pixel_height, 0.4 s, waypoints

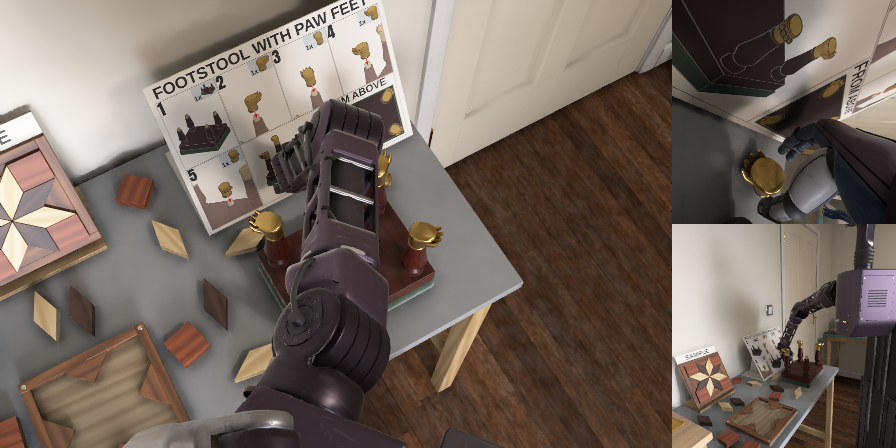R 46 1271 688, 63 76 -13, 19 1 98, 50, tips 12 8 105, 20 71 105, 6 71 105, -9 33 55, -18 33 50. Base. Camera 1314, -1 91 42, 100 1 0

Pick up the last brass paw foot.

R370174030500498500486t500507500i500492500m500492500r500500500l500500500 B500500500
